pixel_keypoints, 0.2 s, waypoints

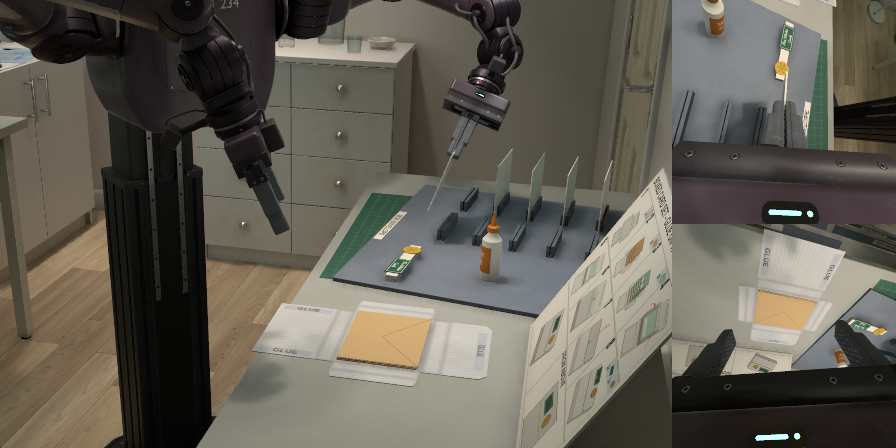R -79 -22 1169, 37 85 37, -11 -35 93, 110. L 213 -131 1558, -43 88 -20, -90 -41 13, 1. Base. Camera 600, 2 -93 -36

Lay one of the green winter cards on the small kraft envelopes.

R404356500 L642317470608399469615406470 B500500500
